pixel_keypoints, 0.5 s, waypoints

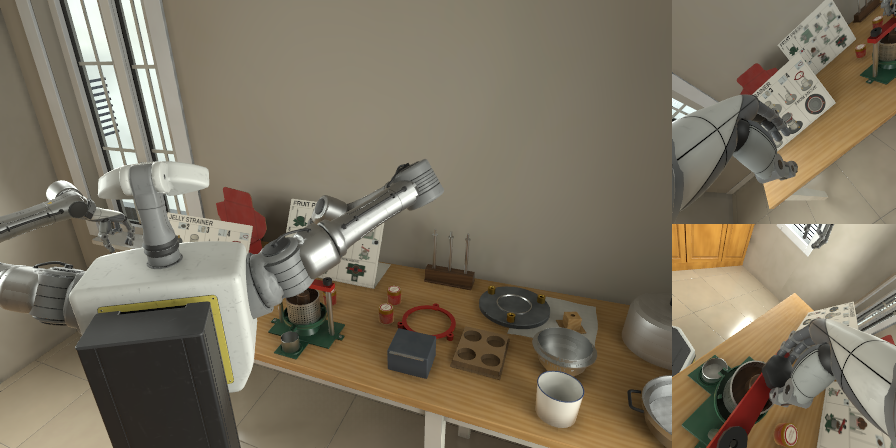R -114 143 1494, 6 90 43, -96 -6 27, 49, tips 13 17 134, 28 83 136, 7 80 136, -11 46 60. L -688 67 1493, 6 90 42, -55 39 -74, 42, tips 14 -22 134, 25 -80 135, 7 -80 135, -11 -43 71. Base. Camera 995, -6 -90 -43

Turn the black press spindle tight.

R460515499476567498452564500t499495499i498505500m500508499r500498509 L275478500277535502292525498t500501500m500500500r500499500 B500500500
